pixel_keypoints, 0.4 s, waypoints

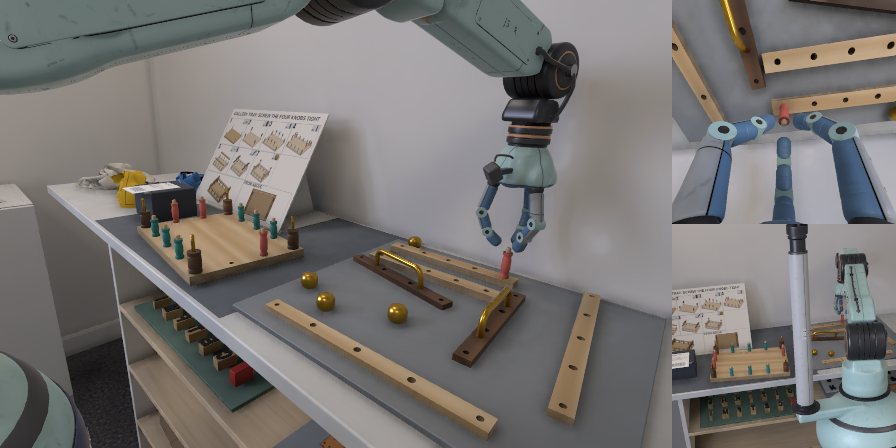R 282 24 617, -3 96 29, -16 -30 94, 25, tips 0 -20 146, 18 10 147, -18 10 147. Base. Camera 284, 3 -95 -30

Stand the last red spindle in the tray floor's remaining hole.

R681442516678558512660540518t500500500i500500500m500500500 B500500500
